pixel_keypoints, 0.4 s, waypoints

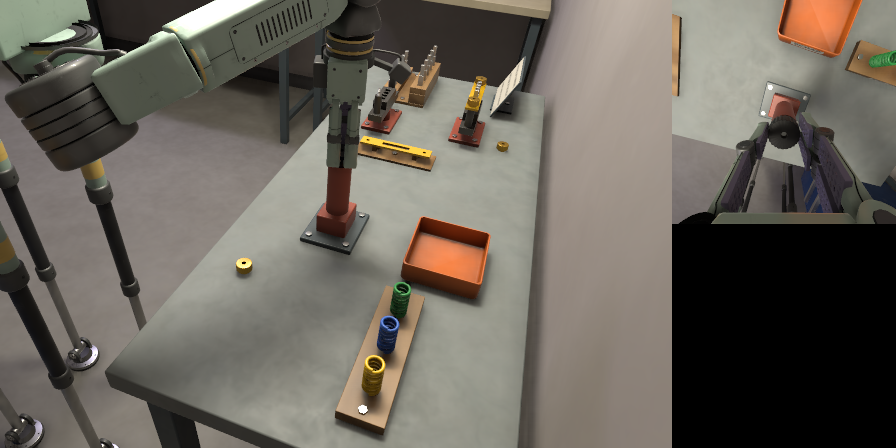R 11 -117 755, -5 78 63, -6 62 -78, 38. Base. Camera 1394, 5 -78 -63

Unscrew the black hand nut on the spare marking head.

R510273498499383474510390522 B500500500
